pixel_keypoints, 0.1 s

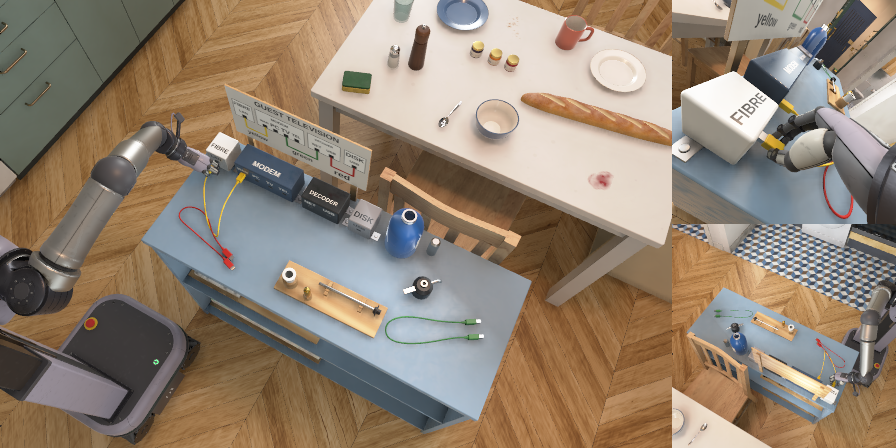R -365 -164 1517, 17 24 96, 86 44 -26, 11, tips 13 28 104, 21 51 105, 6 52 104, -8 36 47. Base. Camera 1352, 1 -42 -91

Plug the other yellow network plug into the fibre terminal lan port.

R358392501373412500378417502t503520492i498490497m499491496r500500500
